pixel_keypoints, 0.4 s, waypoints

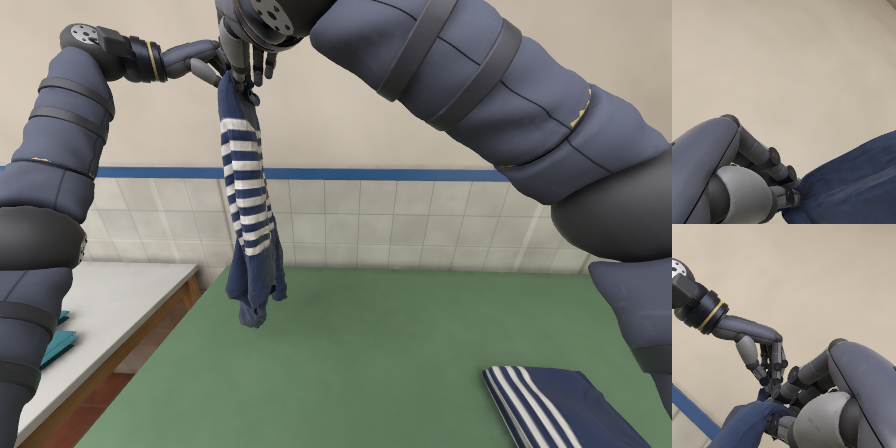R -142 -213 328, -37 26 89, -29 -94 16, 0, tips 17 40 125, 23 56 127, 3 54 126, -12 47 122, -27 49 109. L -194 -280 474, 65 39 66, -51 86 0, 0, tips 15 -45 125, 22 -51 126, 4 -53 127, -12 -47 122, -27 -49 109. Head 7 24. Camera 554, 0 -91 -41

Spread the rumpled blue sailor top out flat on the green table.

R364178585371320537367304537t502535482i496478491m501489494r500500500l500500500 L338247544393330533400315534t505467483i496519491m501512494r500500500l500500500 E500501
